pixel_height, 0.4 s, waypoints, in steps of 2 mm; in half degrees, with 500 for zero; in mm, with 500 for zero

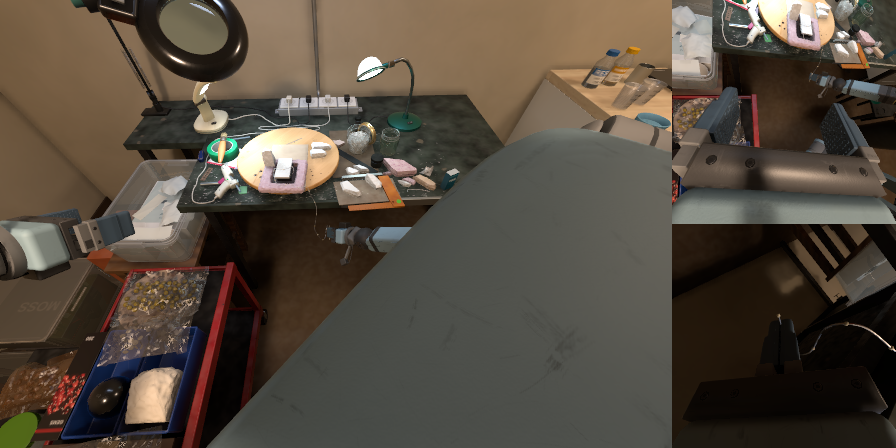R -20 826 602, -71 48 51, -70 -52 -49, 0. L -379 319 251, 21 53 82, 98 -14 -16, 94. Camera 1406, 0 79 62, 100 0 0

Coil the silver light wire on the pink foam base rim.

R341239336472534505500 L095222544
